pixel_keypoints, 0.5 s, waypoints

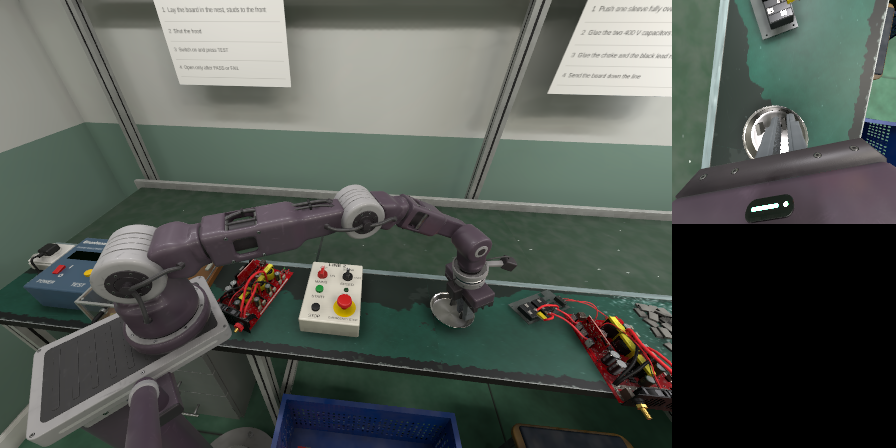R 330 224 696, 25 73 64, 26 59 -77, 13. Camera 1400, 0 -79 -61

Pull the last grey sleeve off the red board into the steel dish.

R628560449620598455629614453
